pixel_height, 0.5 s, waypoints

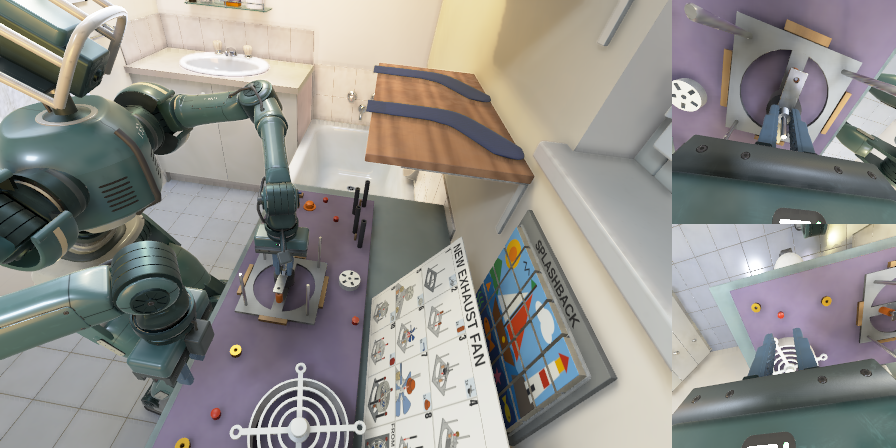R -182 491 218, -1 100 1, 14 0 99, 26. L -81 591 496, 0 100 1, -100 0 5, 16. Base. Camera 675, 5 66 75, 100 -7 0

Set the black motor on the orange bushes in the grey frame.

R190364184499500499500 L283271072500500500484 B500500500
